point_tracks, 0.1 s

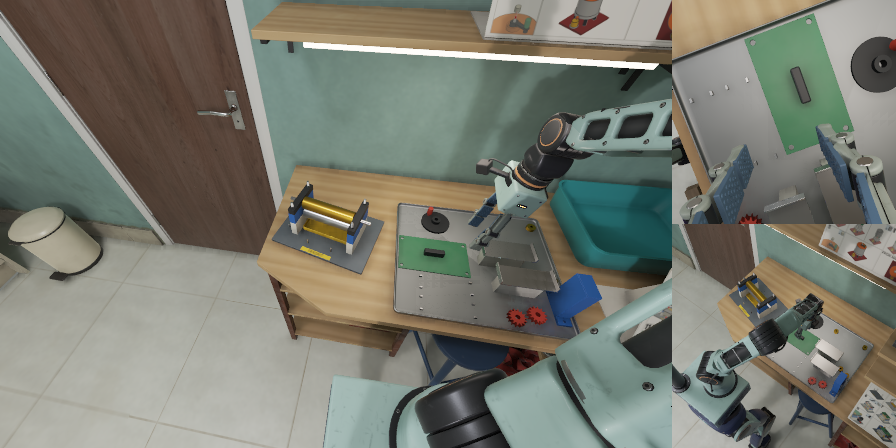R 346 18 689, -14 58 80, 25 -76 59, 63. Base. Camera 737, 0 -64 -77
0: (507.5, 198.5, 0.592)
1: (477.2, 244.0, 0.664)
2: (475.7, 217.5, 0.714)
base: (0.000, 0.000, 0.000)

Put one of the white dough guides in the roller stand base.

0: (532.2, 207.6, 0.587)
1: (502.5, 253.7, 0.657)
2: (497.9, 226.1, 0.707)
